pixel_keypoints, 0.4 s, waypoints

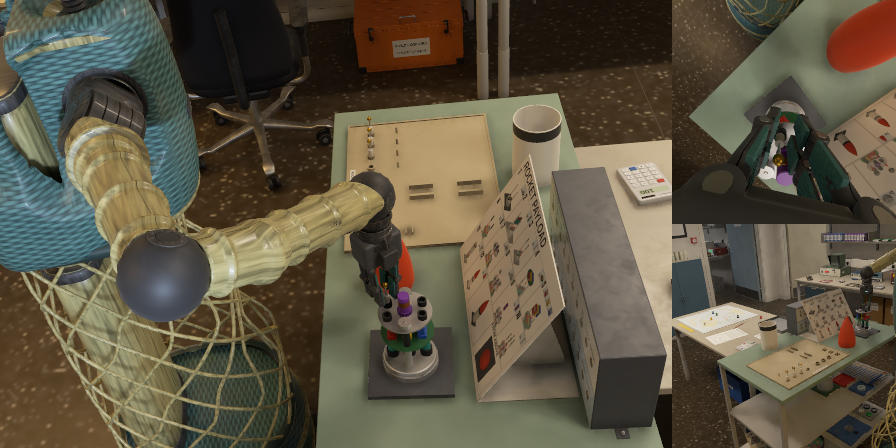R 88 123 1571, 13 74 66, 85 -43 32, 21. Base. Camera 1349, -13 -73 -67

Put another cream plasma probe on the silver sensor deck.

R539524498536600498553585498 B500500500
